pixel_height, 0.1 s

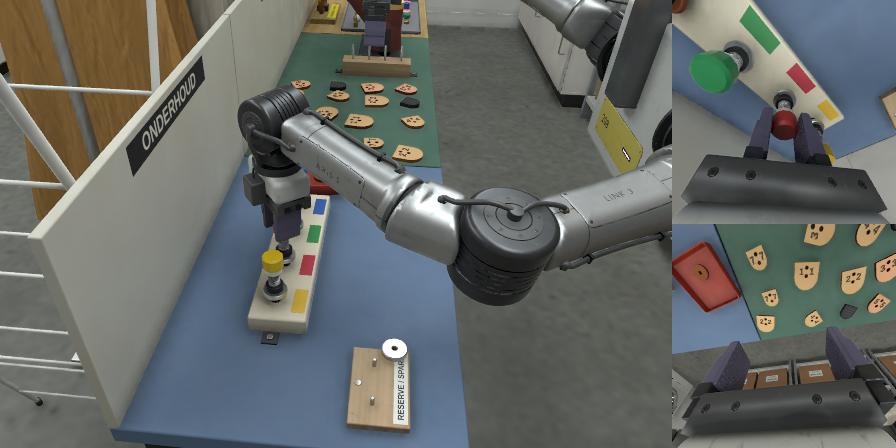R 85 365 1125, 0 100 0, 10 0 99, 94. L -77 498 649, 0 100 0, 51 0 -86, 29. Camera 608, 1 61 79, 100 -1 0

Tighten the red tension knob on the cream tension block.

R375030242 L283223109500535500471
